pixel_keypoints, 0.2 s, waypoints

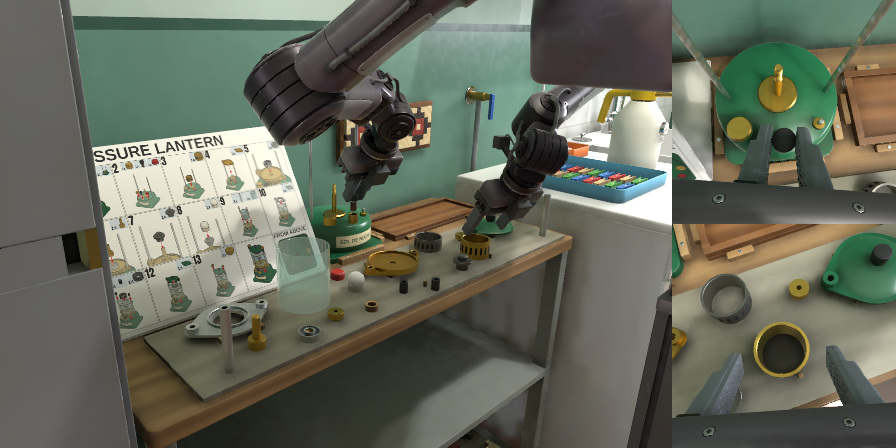R 294 3 1060, -24 59 77, 91 -14 39, 72. L 37 -61 1079, -29 59 75, 87 -16 46, 20. Base. Camera 433, 0 -94 -33

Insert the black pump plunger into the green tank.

R677442500 L537395503523455502509458504 B500500500
